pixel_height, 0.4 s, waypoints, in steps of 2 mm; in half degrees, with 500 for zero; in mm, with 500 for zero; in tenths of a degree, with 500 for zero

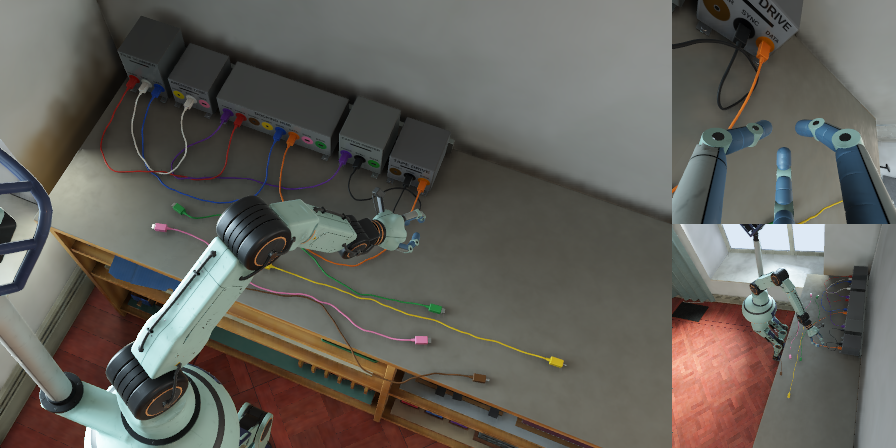R 193 1587 757, 65 64 41, 73 -37 -58, 32, tips 0 -24 146, 20 12 147, -21 12 146. Base. Camera 2512, 0 90 43, 100 0 0

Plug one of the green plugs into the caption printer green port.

R409264460499558503501t500500500i500500499m500500500
